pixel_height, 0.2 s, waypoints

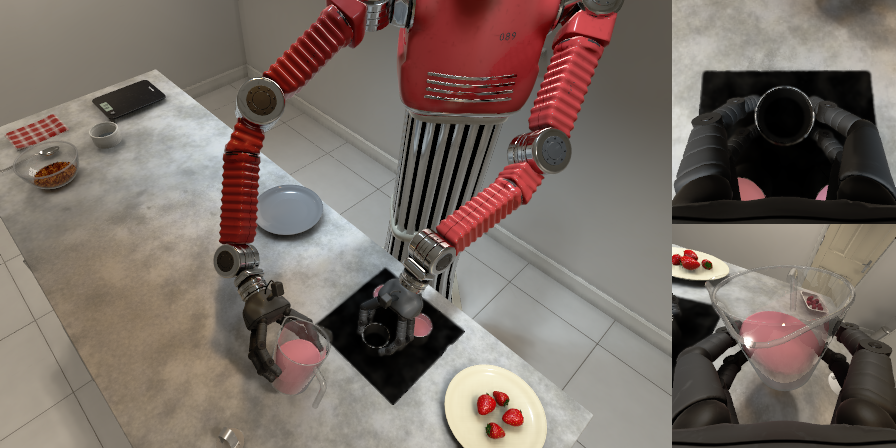R -77 824 392, 53 32 -78, -70 -35 -62, 87, tips 18 -51 147, 18 52 147, -18 49 147, -18 -48 147. L 95 904 482, -44 81 -39, -66 0 75, 48, tips 19 32 146, 18 -32 147, -18 -31 146, -18 33 146. Camera 936, 0 74 67, 100 -1 0

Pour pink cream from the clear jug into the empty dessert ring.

R304359111495484507485t500516500i500474498m500475498r500525498 L376337030500500500485t500490498i500515496m500515497r500484497
